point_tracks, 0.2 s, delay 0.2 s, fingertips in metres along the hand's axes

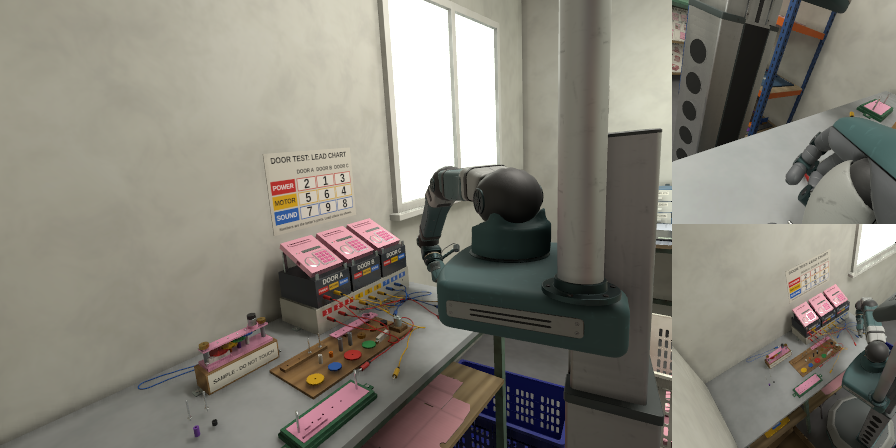R 385 249 1189, 40 91 -12, -40 5 -92, 24, tips 16 19 107, 17 72 108, 6 44 74. Camera 527, -10 -98 -18
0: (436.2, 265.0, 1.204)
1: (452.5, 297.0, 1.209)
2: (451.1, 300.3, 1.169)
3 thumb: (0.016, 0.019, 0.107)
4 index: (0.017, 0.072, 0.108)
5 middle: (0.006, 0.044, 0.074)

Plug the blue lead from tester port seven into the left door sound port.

0: (425.7, 266.4, 1.208)
1: (440.7, 297.6, 1.222)
2: (440.2, 301.1, 1.187)
3 thumb: (0.016, 0.021, 0.107)
4 index: (0.018, 0.066, 0.107)
